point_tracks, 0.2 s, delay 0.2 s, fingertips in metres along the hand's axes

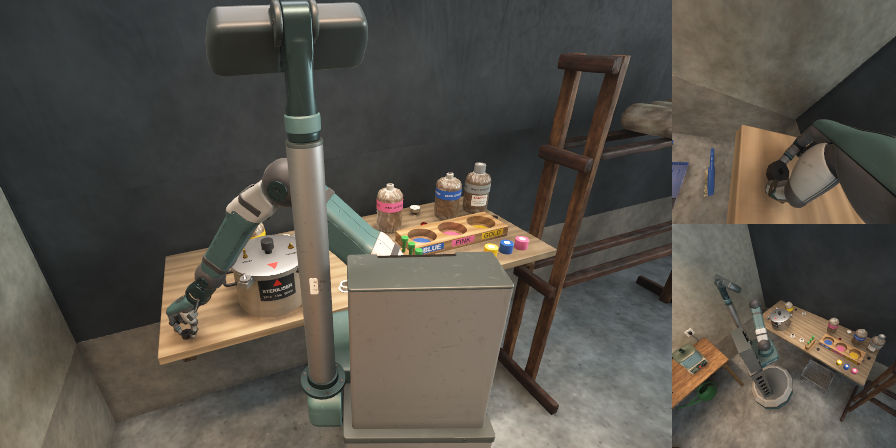R -420 305 1060, 4 89 46, -95 -11 28, 13, tips 15 27 124, 15 68 125, 7 44 67. Base. Camera 762, -4 -89 -46
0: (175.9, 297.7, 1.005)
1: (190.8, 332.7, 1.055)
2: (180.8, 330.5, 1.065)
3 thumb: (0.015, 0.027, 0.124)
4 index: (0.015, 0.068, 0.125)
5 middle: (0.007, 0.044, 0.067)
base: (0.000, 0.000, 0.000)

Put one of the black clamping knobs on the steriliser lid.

0: (173.0, 283.7, 0.984)
1: (186.3, 319.7, 1.036)
2: (180.2, 318.4, 1.042)
3 thumb: (0.015, 0.040, 0.121)
4 index: (0.017, 0.055, 0.122)
5 middle: (0.007, 0.044, 0.065)
